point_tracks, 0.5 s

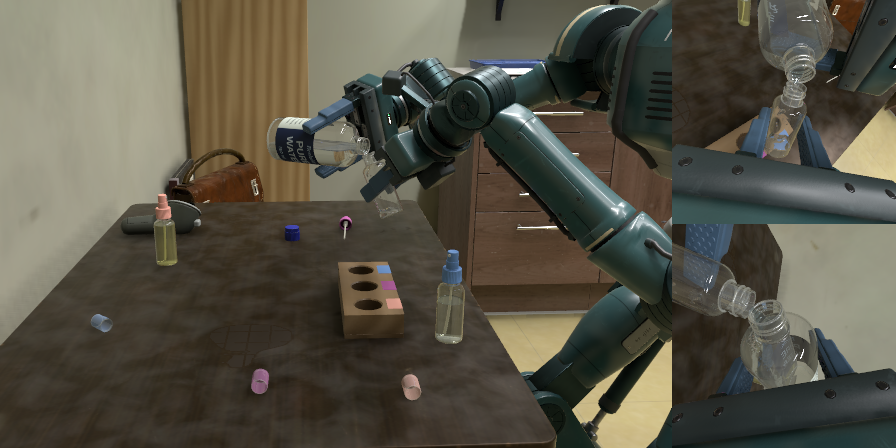R -23 -104 938, -79 50 -36, -22 -77 -60, 62. L 60 -49 918, -49 44 75, 71 -30 63, 32. Base. Camera 1111, 0 -96 -29
0: (384.9, 109.3, 0.981)
1: (325.2, 171.9, 0.962)
2: (311.4, 122.0, 0.913)
10: (432.6, 139.1, 0.827)
11: (392.3, 181.6, 0.934)
12: (366.6, 191.9, 0.901)
base: (0.000, 0.000, 0.000)

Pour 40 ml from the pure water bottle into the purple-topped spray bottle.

0: (385.0, 109.0, 0.980)
1: (324.5, 168.7, 0.959)
2: (312.3, 124.9, 0.916)
10: (432.7, 139.0, 0.827)
11: (390.1, 182.4, 0.931)
12: (369.2, 190.8, 0.904)
